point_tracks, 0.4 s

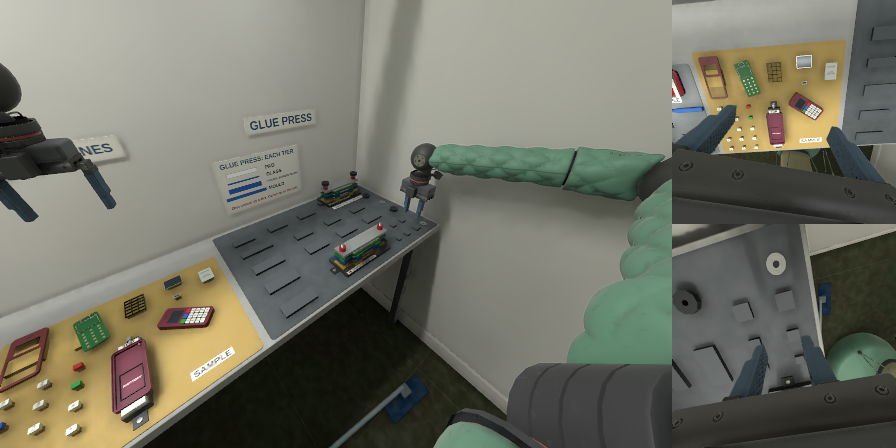R 289 -47 850, 0 82 58, 62 45 -64, 42. L -512 -31 431, 0 81 58, 92 -22 31, 110. Base. Camera 550, 0 -81 -59
0: (417.9, 181.5, 0.780)
1: (404.4, 207.3, 0.870)
2: (418.0, 214.1, 0.830)
10: (17.9, 143.2, 0.361)
11: (110.9, 200.4, 0.451)
12: (23.3, 213.7, 0.411)
base: (0.000, 0.000, 0.000)

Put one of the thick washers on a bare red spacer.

0: (430.4, 185.5, 0.833)
1: (416.2, 209.4, 0.923)
2: (429.7, 215.9, 0.884)
10: (18.2, 143.3, 0.362)
11: (111.0, 200.4, 0.452)
12: (23.6, 213.8, 0.412)
